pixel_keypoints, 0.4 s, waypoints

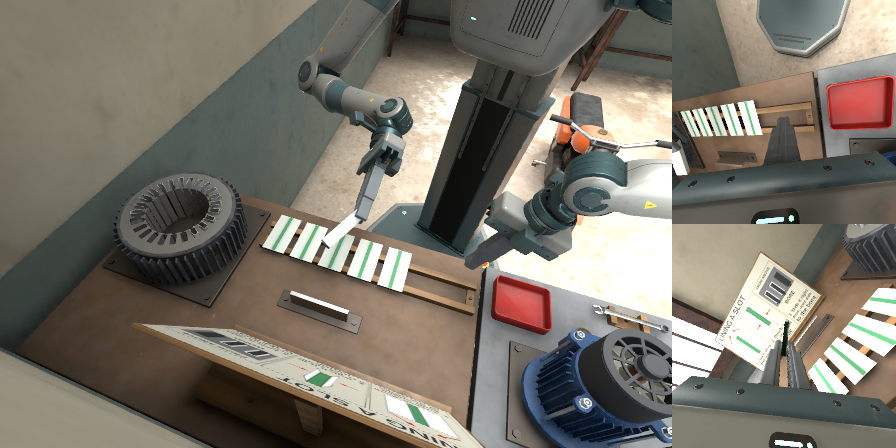R 48 -18 682, -33 87 -37, -34 25 91, 11. L 272 74 676, -32 50 80, 86 50 3, 0. Base. Camera 670, 2 -63 -77

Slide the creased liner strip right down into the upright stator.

R489384441460454454465463446 L680511500 B500500500
